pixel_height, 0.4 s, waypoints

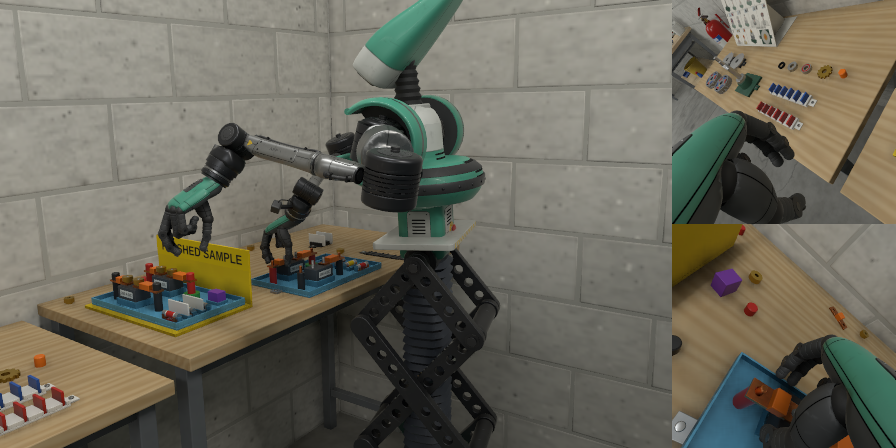R -169 437 1656, 0 100 0, -78 0 62, 50, tips 15 14 124, 23 79 125, 6 79 125, -10 40 65, -22 40 58. L -290 279 1179, 0 100 0, 92 0 38, 36, tips 15 -21 125, 23 -72 126, 7 -72 126, -10 -40 66, -22 -39 59. Base. Camera 502, -1 20 98, 100 3 0

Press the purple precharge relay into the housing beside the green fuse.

R277257072500500500499t500500500i500499500m500500500r500500501l500500501 L189245223500500500499t500500500i500500500m500500500r500500499l500500500 B500500500
